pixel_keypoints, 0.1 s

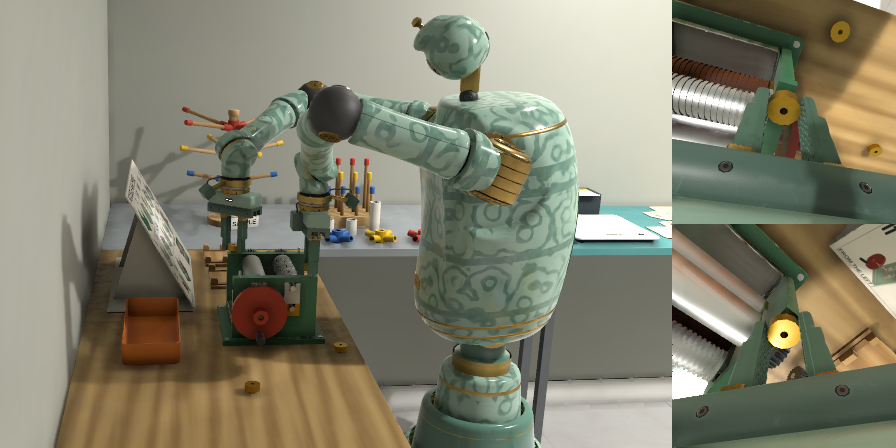R -224 47 2013, -5 97 24, -90 -15 41, 27. L -51 85 1876, -5 97 25, 22 25 -94, 27. Base. Camera 708, 5 -97 -25

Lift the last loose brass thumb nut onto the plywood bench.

R399451500406531505390529496 L477476500475565503473557497 B500500500
